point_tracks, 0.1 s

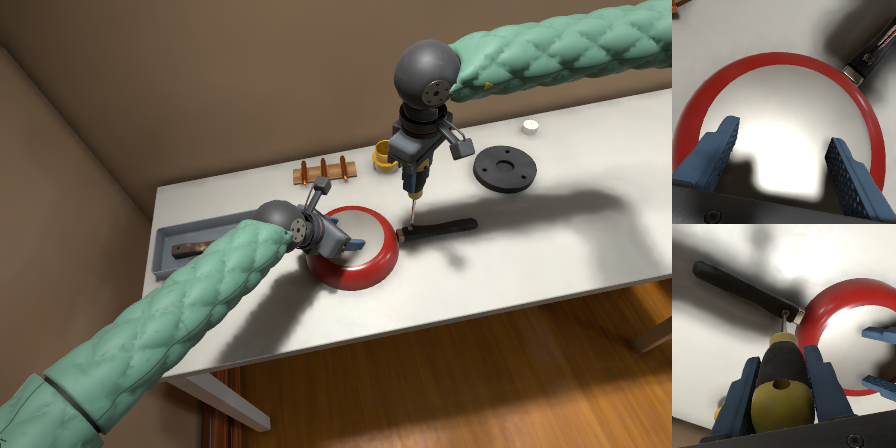R 144 -82 691, 10 58 81, -67 64 -37, 33. L 20 19 792, 54 7 84, 68 56 -48, 70. Base. Camera 716, -10 -58 -81
0: (420.6, 125.2, 0.594)
1: (423.9, 168.9, 0.701)
2: (406.5, 186.4, 0.681)
10: (309.9, 229.1, 0.691)
11: (359.9, 244.9, 0.770)
12: (329.8, 220.1, 0.813)
base: (0.000, 0.000, 0.000)

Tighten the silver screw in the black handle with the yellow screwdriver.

0: (420.2, 126.3, 0.595)
1: (415.6, 174.2, 0.698)
2: (414.3, 182.5, 0.687)
10: (310.9, 230.8, 0.696)
11: (360.3, 246.7, 0.775)
12: (330.4, 222.0, 0.818)
